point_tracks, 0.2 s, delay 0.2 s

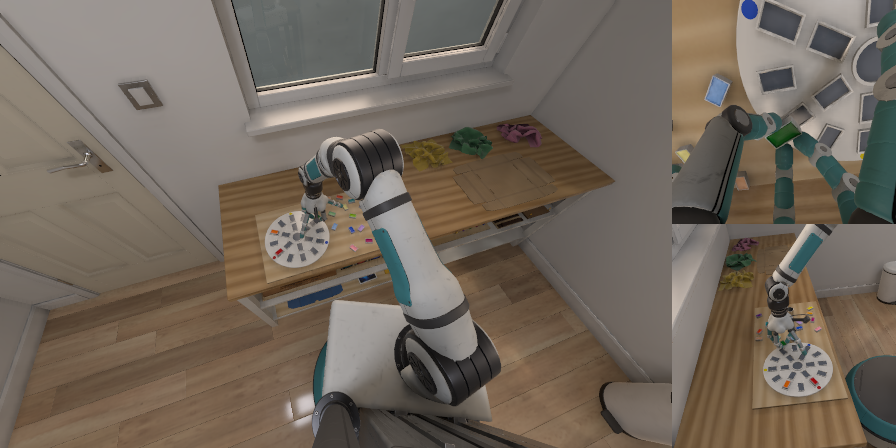R -82 -30 998, 0 54 84, -69 -61 39, 20, tips 0 -17 146, 105 -34 135, 10 15 147, -10 15 146, -109 -35 132. Camera 886, 0 -54 -84
0: (313.3, 197.8, 0.897)
1: (318.7, 218.6, 0.990)
2: (312.4, 213.0, 1.006)
3: (0.000, -0.017, 0.146)
4: (0.105, -0.034, 0.135)
5: (0.010, 0.015, 0.147)
6: (-0.010, 0.015, 0.146)
7: (-0.109, -0.035, 0.132)

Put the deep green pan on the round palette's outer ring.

0: (309.8, 199.5, 0.904)
1: (315.4, 219.5, 0.999)
2: (309.3, 214.8, 1.012)
3: (0.000, -0.016, 0.146)
5: (0.010, 0.013, 0.146)
6: (-0.010, 0.014, 0.146)
7: (-0.109, -0.036, 0.132)
